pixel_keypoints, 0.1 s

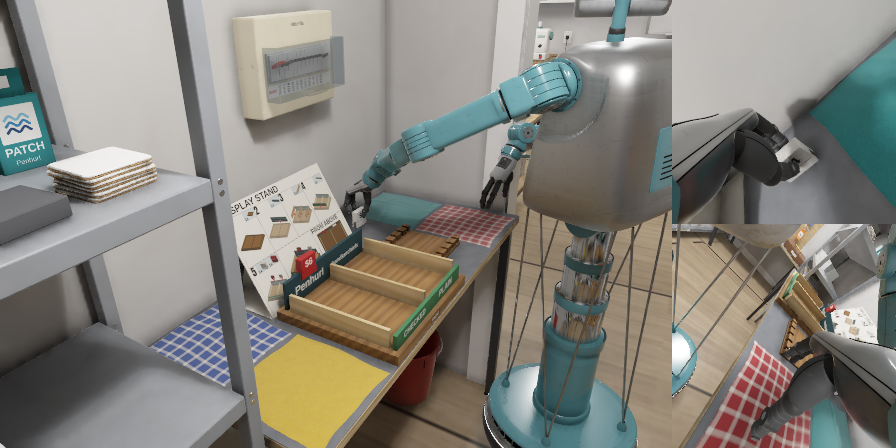R 511 -79 1619, -6 86 51, -71 32 -62, 96, tips 15 -12 123, 21 106 124, 4 106 125. L 79 -37 1716, 4 91 42, 83 20 -51, 14, tips 15 -31 124, 20 -60 126, 4 -61 125. Base. Camera 742, -4 -91 -42

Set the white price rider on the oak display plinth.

R666411500 L521423493524474496520472492t501486496i500510497m500505498 B500500500
